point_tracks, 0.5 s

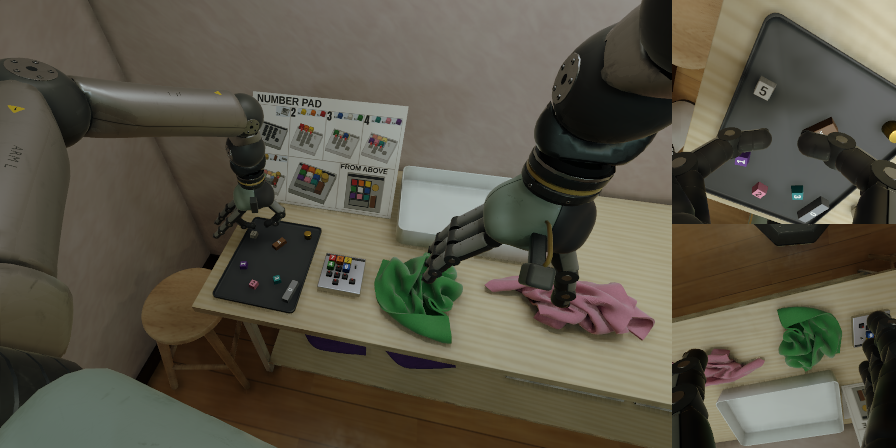R 193 64 384, 0 68 74, -93 -26 24, 126, tips 0 -75 145, 23 74 147, 0 74 147, -23 74 147. L -194 7 806, -5 69 72, 98 -11 17, 19, tips 0 20 129, 23 -102 129, 0 -17 131, -23 -103 129. Base. Camera 1456, 0 -68 -74
0: (540.8, 204.6, 0.296)
1: (560.2, 294.7, 0.366)
2: (432.9, 258.5, 0.402)
3: (0.000, -0.075, 0.145)
4: (0.023, 0.074, 0.147)
5: (0.000, 0.074, 0.147)
6: (-0.023, 0.074, 0.147)
10: (252.5, 189.8, 0.720)
11: (266.8, 225.1, 0.810)
12: (251.3, 226.7, 0.803)
13: (0.000, 0.020, 0.129)
14: (0.023, -0.102, 0.129)
15: (0.000, -0.017, 0.131)
16: (-0.023, -0.103, 0.129)
base: (0.000, 0.000, 0.000)

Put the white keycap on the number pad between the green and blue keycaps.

0: (540.8, 204.8, 0.296)
1: (560.2, 294.8, 0.366)
2: (432.9, 258.6, 0.402)
10: (243.4, 191.5, 0.738)
11: (258.1, 227.0, 0.825)
12: (243.9, 224.2, 0.828)
13: (0.000, 0.019, 0.129)
16: (-0.023, -0.102, 0.130)
